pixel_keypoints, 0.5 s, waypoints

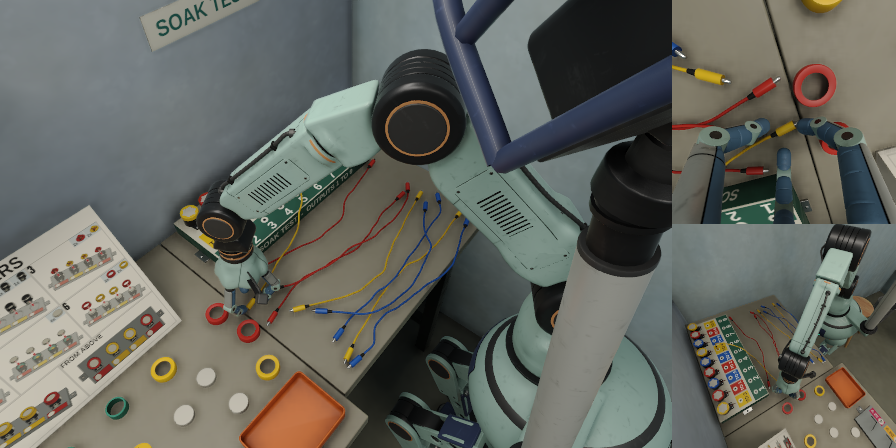R -172 147 878, 1 67 75, -100 3 -2, 37, tips 0 -27 146, 22 13 147, -23 14 147. Base. Camera 781, -3 -65 -76

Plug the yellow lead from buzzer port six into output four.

R405557507425610506405612506t500515500i500500500m508496501 B500500500
